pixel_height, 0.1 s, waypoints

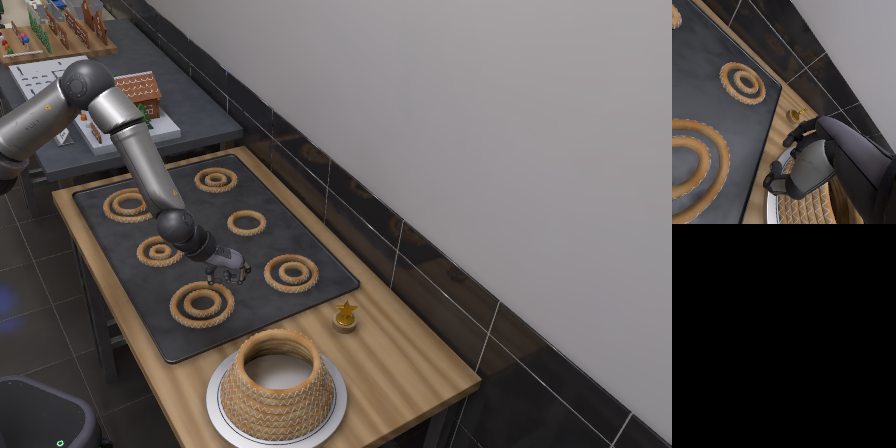R -151 895 964, 0 100 0, 96 0 27, 13, tips 14 21 91, 14 58 91, 6 37 63, -8 34 55. Base. Camera 1022, 5 60 80, 100 -9 0

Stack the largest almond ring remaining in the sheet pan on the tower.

R205243118501440500499t501501500i499500501m500500500r500500500 B500500500
